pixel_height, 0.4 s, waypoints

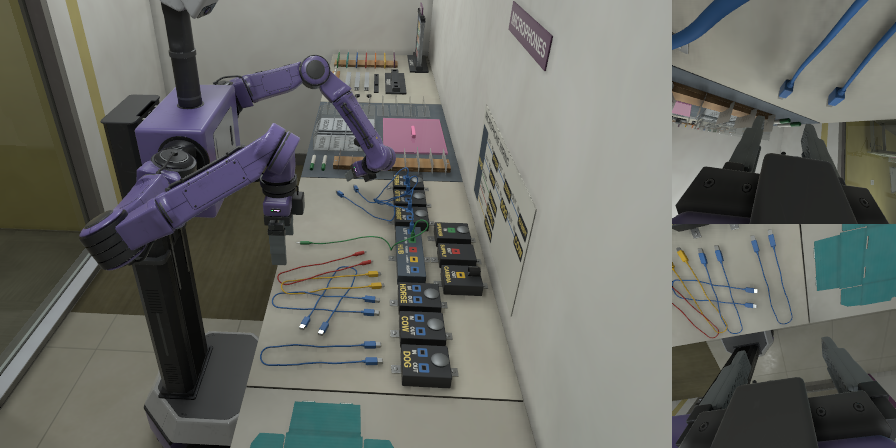R -108 621 891, 0 100 0, -6 0 -100, 94. L 69 882 1690, -35 65 67, -88 1 -47, 50. Base. Camera 951, 0 54 84, 100 0 0

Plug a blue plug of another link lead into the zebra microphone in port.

R282243330 L354171082500500502500 B500500500
